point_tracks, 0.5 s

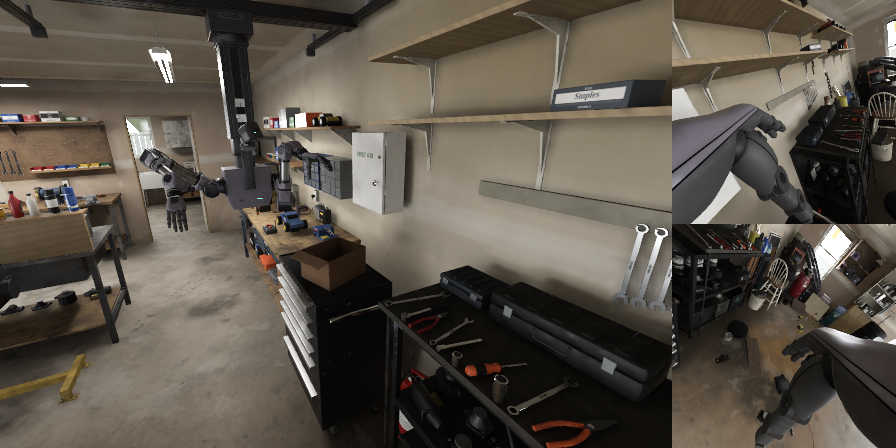R -714 6 1423, 3 95 31, 43 26 -86, 96, tips 15 -12 123, 26 105 124, 5 106 125, -16 106 122, -40 102 103. L -87 -257 1535, 29 94 -17, -87 33 36, 96, tips 15 12 123, 26 -105 124, 5 -106 125, -16 -106 122, -40 -102 103. Base. Camera 840, -3 -95 -31
0: (178.0, 199.3, 1.386)
1: (182.8, 221.0, 1.473)
2: (182.7, 227.7, 1.373)
3: (0.015, -0.012, 0.123)
4: (0.026, 0.105, 0.124)
5: (0.005, 0.106, 0.125)
6: (-0.016, 0.106, 0.122)
7: (-0.040, 0.102, 0.103)
10: (311.3, 150.7, 1.556)
11: (308.2, 176.6, 1.556)
12: (327.7, 167.5, 1.514)
13: (0.015, 0.012, 0.123)
14: (0.026, -0.105, 0.124)
15: (0.005, -0.106, 0.125)
16: (-0.016, -0.106, 0.122)
17: (-0.040, -0.102, 0.103)
base: (0.000, 0.000, 0.000)

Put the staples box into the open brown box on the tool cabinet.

10: (306.5, 130.5, 1.476)
11: (299.4, 156.6, 1.468)
12: (319.8, 148.1, 1.419)
